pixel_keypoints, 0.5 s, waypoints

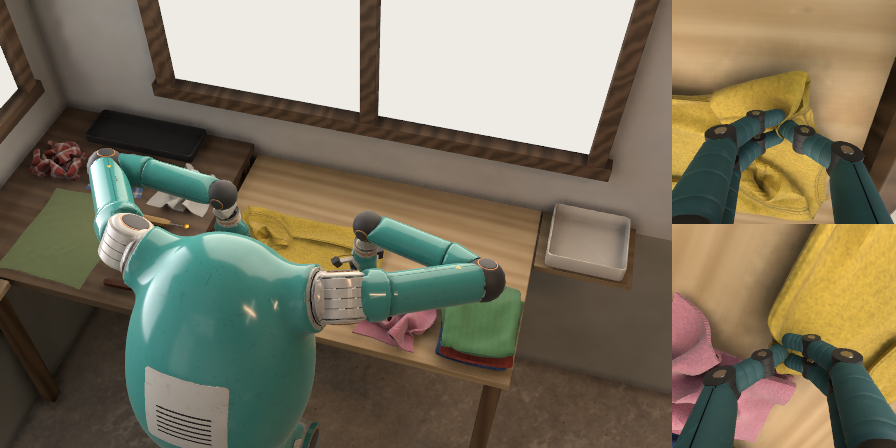R 65 152 2005, -4 63 78, -30 -75 59, 0, tips 0 -5 142, 12 6 144, -12 7 144. L -251 88 2057, 8 67 73, -95 -17 27, 0, tips 0 4 142, 12 -7 145, -12 -7 145. Base. Camera 2407, -2 -66 -75

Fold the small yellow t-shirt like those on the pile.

Rt500514492i500489495m500487494 L395513507t500486493i500513494m500513494 B500500500
